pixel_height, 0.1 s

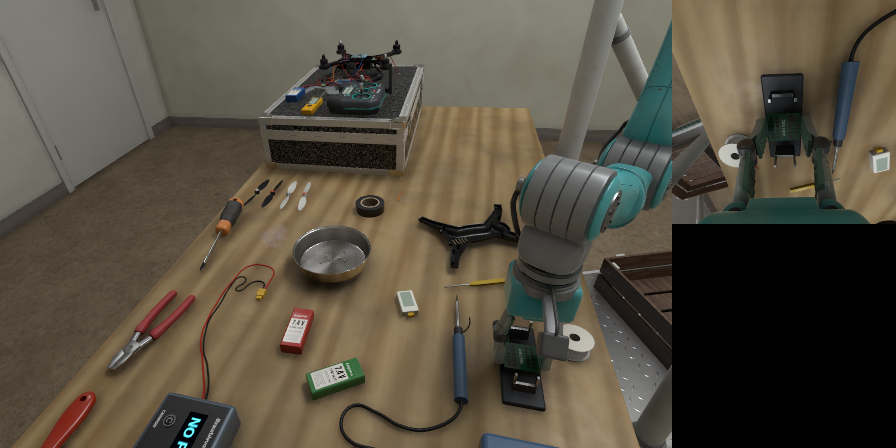R 213 459 351, -1 100 -1, -97 -1 25, 42. Camera 488, -4 56 82, 100 7 0

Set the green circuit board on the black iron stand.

R521355022501500499494
